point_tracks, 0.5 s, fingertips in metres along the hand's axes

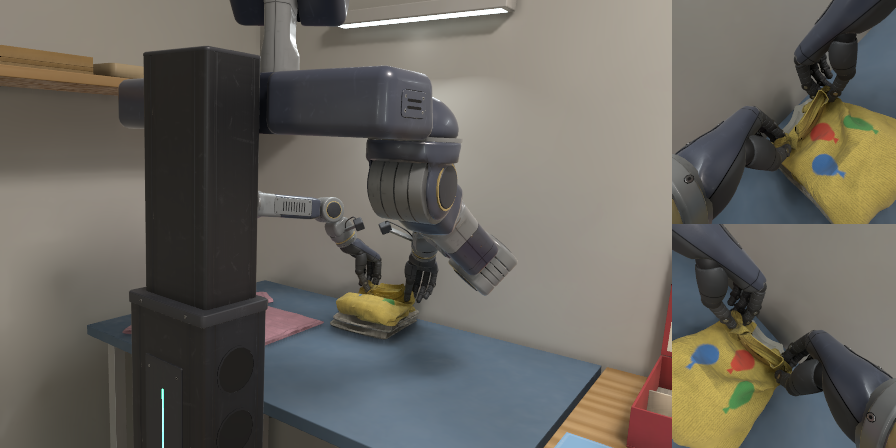R 183 184 1445, -22 97 15, 25 -9 96, 2, tips 17 43 123, 21 60 126, 4 60 125, -13 54 121, -28 56 109. L 83 170 1507, 1 100 -1, -84 0 -54, 0, tips 16 -47 121, 16 -62 126, 4 -59 125, -12 -54 122, -28 -55 109. Base. Camera 484, 4 -99 -16
0: (418.3, 250.3, 1.427)
1: (406.5, 296.6, 1.434)
2: (407.6, 294.8, 1.455)
3 thumb: (0.017, 0.043, 0.123)
4 index: (0.021, 0.060, 0.126)
5 middle: (0.004, 0.060, 0.125)
6 ring: (-0.013, 0.054, 0.121)
7 little: (-0.028, 0.056, 0.109)
10: (366.2, 242.1, 1.509)
11: (363.4, 287.8, 1.502)
12: (369.6, 287.3, 1.512)
13 thumb: (0.016, -0.047, 0.121)
14 index: (0.016, -0.062, 0.126)
15 middle: (0.004, -0.059, 0.125)
16 ring: (-0.012, -0.054, 0.122)
17 little: (-0.028, -0.055, 0.109)
base: (0.000, 0.000, 0.000)

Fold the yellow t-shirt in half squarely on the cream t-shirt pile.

0: (419.3, 252.4, 1.432)
1: (407.6, 298.5, 1.440)
2: (408.6, 296.9, 1.459)
3 thumb: (0.017, 0.054, 0.118)
4 index: (0.021, 0.049, 0.122)
5 middle: (0.004, 0.056, 0.123)
6 ring: (-0.013, 0.055, 0.121)
10: (366.6, 243.7, 1.515)
11: (363.8, 289.2, 1.508)
12: (369.9, 288.8, 1.519)
13 thumb: (0.020, -0.072, 0.107)
14 index: (0.020, -0.039, 0.117)
15 middle: (0.005, -0.050, 0.121)
17 little: (-0.027, -0.056, 0.109)
